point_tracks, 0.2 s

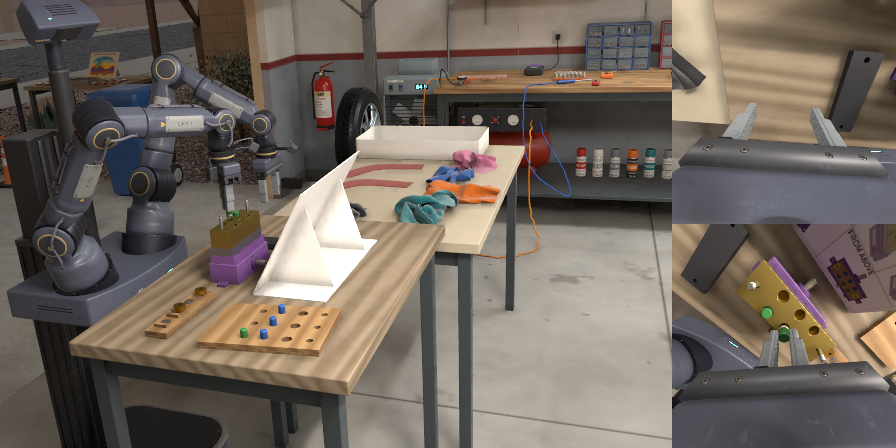R -281 -48 1843, 6 94 33, 53 25 -81, 14. L -201 -90 2164, 7 94 33, -34 33 -88, 74. Base. Camera 723, -6 -94 -33
0: (221.8, 160.0, 1.803)
1: (224.5, 203.2, 1.857)
2: (229.9, 206.2, 1.829)
10: (265.5, 155.6, 2.125)
11: (262.8, 198.3, 2.122)
12: (275.8, 189.3, 2.205)
base: (0.000, 0.000, 0.000)

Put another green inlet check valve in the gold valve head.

0: (221.8, 162.1, 1.805)
1: (225.7, 205.9, 1.852)
2: (228.8, 207.7, 1.836)
10: (265.4, 155.5, 2.124)
11: (262.7, 198.3, 2.122)
12: (275.7, 189.3, 2.205)
